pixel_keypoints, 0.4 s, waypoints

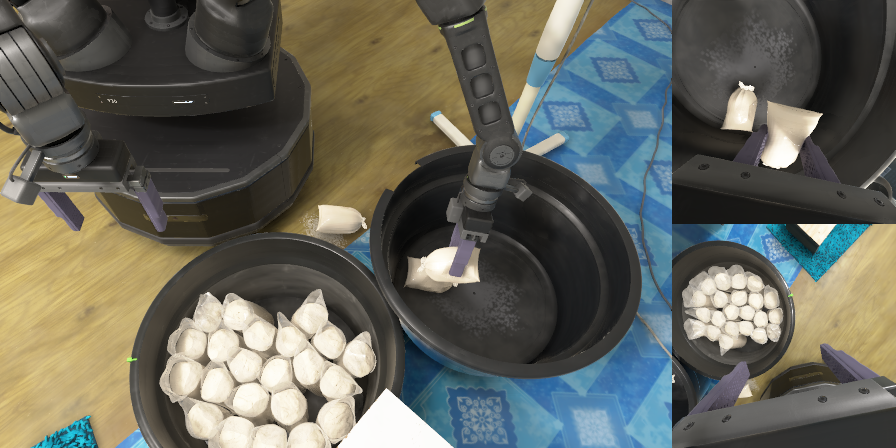R -312 -6 690, 0 55 84, -100 -1 0, 110. L 240 74 970, -13 79 60, -11 59 -80, 48. Camera 1059, 0 -55 -84

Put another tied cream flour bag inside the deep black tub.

R246412500 L627544565615623564613592556
